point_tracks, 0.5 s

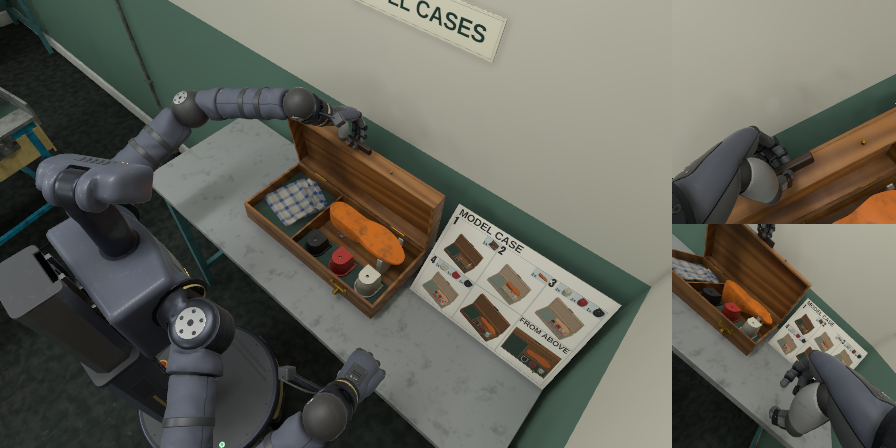R 46 319 905, 9 46 88, 57 -75 33, 17, tips 15 24 124, 15 69 125, 6 44 74, -10 41 66, -21 39 59. L 52 -214 1122, 28 62 73, -67 67 -31, 7, tips 16 -41 121, 21 -63 125, 4 -64 125, -12 -66 121, -28 -61 109. Base. Camera 1122, 0 -59 -81
0: (353.7, 362.8, 0.799)
1: (351.8, 380.0, 0.899)
2: (361.4, 364.8, 0.912)
3: (0.015, 0.024, 0.124)
4: (0.015, 0.069, 0.125)
5: (0.006, 0.044, 0.074)
6: (-0.010, 0.041, 0.066)
7: (-0.021, 0.039, 0.059)
10: (342.5, 104.9, 1.035)
11: (351.3, 145.4, 1.118)
12: (358.0, 139.1, 1.127)
13: (0.016, -0.041, 0.121)
14: (0.021, -0.063, 0.125)
15: (0.004, -0.064, 0.125)
16: (-0.012, -0.066, 0.121)
17: (-0.028, -0.061, 0.109)
base: (0.000, 0.000, 0.000)

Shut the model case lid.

0: (353.9, 362.8, 0.800)
1: (352.1, 379.9, 0.899)
2: (361.6, 364.9, 0.912)
3: (0.015, 0.025, 0.124)
5: (0.006, 0.044, 0.075)
6: (-0.010, 0.041, 0.065)
7: (-0.021, 0.039, 0.060)
10: (336.9, 110.0, 1.029)
11: (348.3, 148.5, 1.115)
12: (353.3, 143.6, 1.121)
13: (0.018, -0.056, 0.115)
14: (0.020, -0.051, 0.121)
15: (0.004, -0.057, 0.123)
